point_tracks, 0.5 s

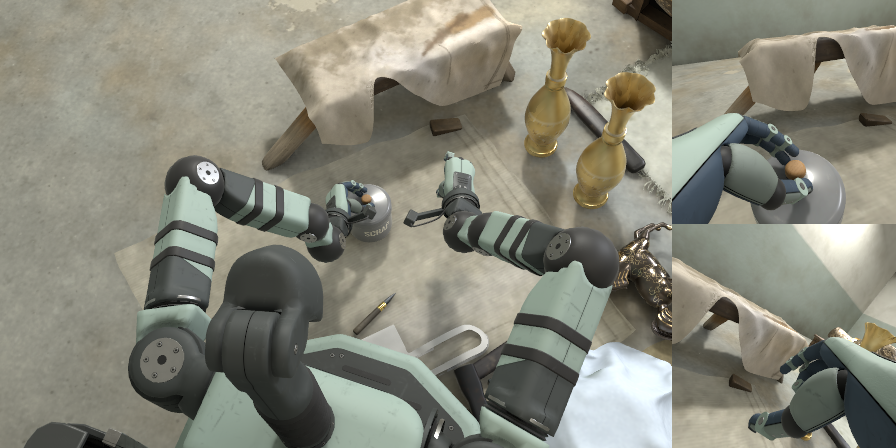R 206 -93 1346, -10 -5 99, 22 -98 -3, 34, tips 12 7 105, 12 72 106, 5 36 62, -8 34 55. L 58 -54 1444, 67 -4 74, 50 76 -41, 24, tips 13 -18 105, 20 -54 105, 6 -55 105, -8 -35 49. Camera 1353, -12 -47 -87
0: (459.8, 173.2, 1.227)
1: (439.6, 188.1, 1.347)
2: (445.9, 160.3, 1.346)
3: (0.012, 0.007, 0.105)
4: (0.012, 0.072, 0.106)
5: (0.005, 0.036, 0.062)
6: (-0.008, 0.034, 0.055)
10: (323.5, 197.5, 1.355)
11: (368.8, 204.8, 1.435)
12: (357.8, 188.9, 1.453)
13: (0.013, -0.018, 0.105)
14: (0.020, -0.054, 0.105)
15: (0.006, -0.055, 0.105)
16: (-0.008, -0.035, 0.049)

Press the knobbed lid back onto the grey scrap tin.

4: (0.012, 0.071, 0.106)
5: (0.005, 0.036, 0.061)
10: (307.5, 196.3, 1.326)
11: (357.8, 208.2, 1.401)
12: (340.8, 183.2, 1.429)
13: (0.013, -0.007, 0.104)
14: (0.020, -0.069, 0.105)
15: (0.005, -0.069, 0.105)
16: (-0.008, -0.033, 0.055)
